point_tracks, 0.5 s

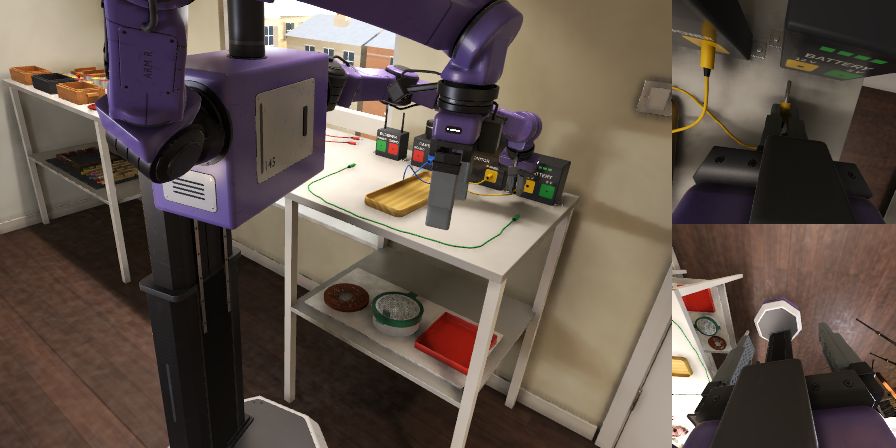R 146 -27 616, -5 89 45, -42 39 -82, 94. L 515 -100 1356, 18 71 68, 78 31 -54, 13. Base. Camera 537, 5 -89 -45
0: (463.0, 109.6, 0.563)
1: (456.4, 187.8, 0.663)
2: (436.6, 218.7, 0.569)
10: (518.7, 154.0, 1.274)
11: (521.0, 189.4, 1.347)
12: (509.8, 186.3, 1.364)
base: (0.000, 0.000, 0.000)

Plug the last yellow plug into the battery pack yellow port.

0: (463.1, 109.6, 0.562)
1: (456.4, 187.8, 0.663)
2: (436.6, 218.7, 0.569)
10: (525.2, 152.9, 1.285)
11: (525.2, 187.7, 1.361)
12: (518.3, 185.7, 1.372)
